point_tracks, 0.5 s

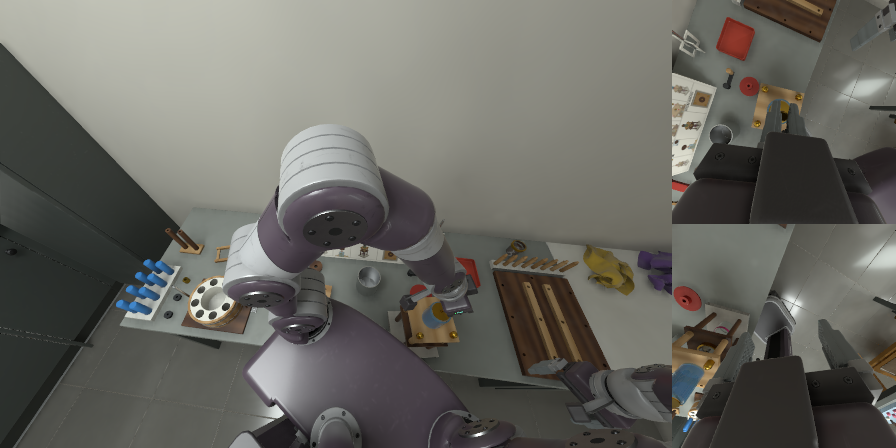R 505 385 527, -1 58 81, 48 71 -51, 92. L 287 180 547, 52 47 72, 8 81 -58, 12. Base. Head 39 54. Camera 970, 0 -58 -81
0: (606.3, 391.9, 0.430)
1: (533.1, 365.9, 0.556)
2: (580.8, 419.1, 0.499)
10: (447.8, 285.2, 0.460)
11: (458.7, 305.8, 0.537)
12: (453.5, 292.4, 0.556)
base: (0.000, 0.000, 0.000)
head: (0.676, 0.951)

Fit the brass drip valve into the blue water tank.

0: (606.2, 391.9, 0.430)
1: (533.1, 366.0, 0.556)
2: (580.8, 419.2, 0.499)
10: (441.1, 292.0, 0.490)
11: (451.3, 307.3, 0.571)
12: (448.2, 299.2, 0.583)
head: (0.674, 0.952)
